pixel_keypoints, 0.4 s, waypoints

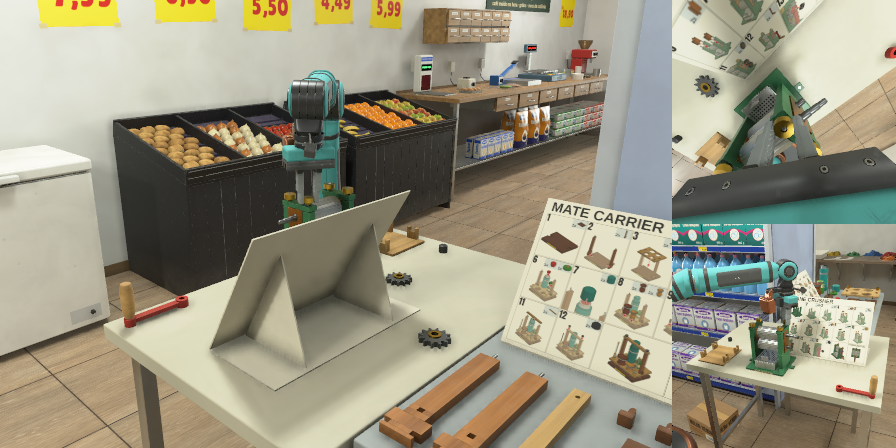R -64 -61 1342, -2 93 36, -95 9 -30, 25. Base. Camera 1401, 0 -95 -31

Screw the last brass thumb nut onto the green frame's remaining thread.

R471384500476460496467460504 B500500500
